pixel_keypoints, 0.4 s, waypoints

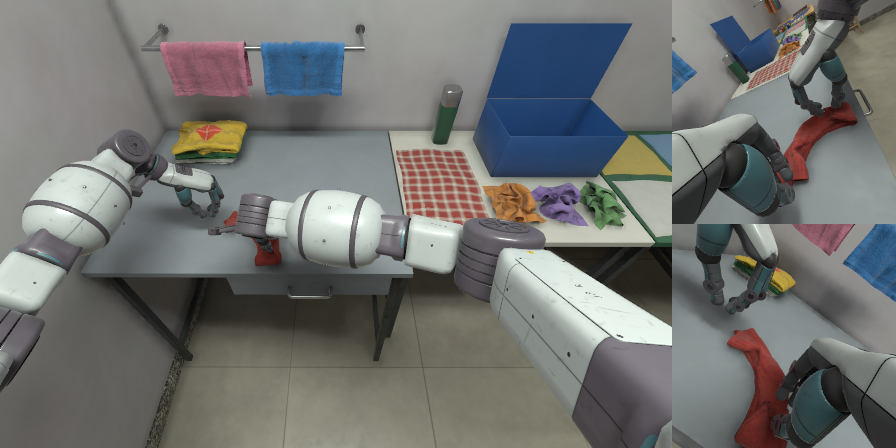R -186 46 905, 0 66 75, -7 -75 66, 20, tips 21 38 153, 30 78 155, 6 79 154. L -367 -36 924, -1 66 75, -91 31 -29, 4, tips 21 -46 153, 30 -70 154, 6 -70 154. Base. Head 0 49. Camera 1543, 0 -66 -75

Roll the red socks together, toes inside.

R422500463429558458431531474t500489500i500511500m500510500 L357431500t501500500i500500500m500500500 B500500500
